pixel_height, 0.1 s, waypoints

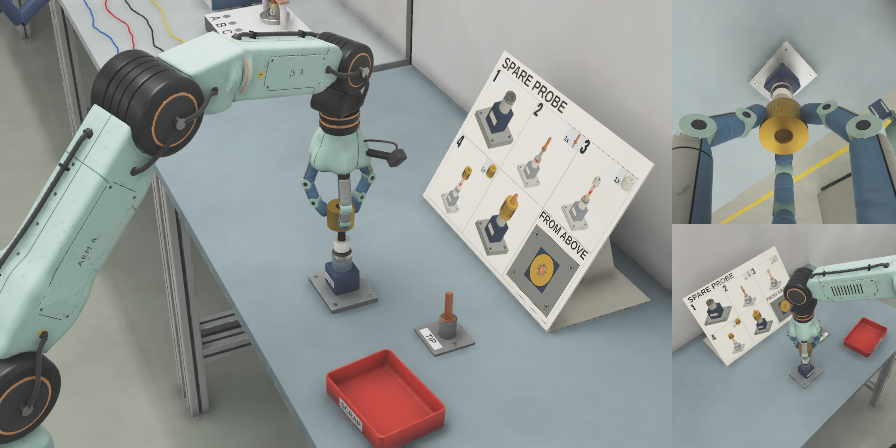R -7 909 1367, -1 100 1, -79 0 -62, 35, tips 0 -26 146, 22 12 146, -22 12 146. Camera 1066, -1 56 83, 100 2 0

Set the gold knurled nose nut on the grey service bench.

R338207170500500500485t500519491i476487487m523487488
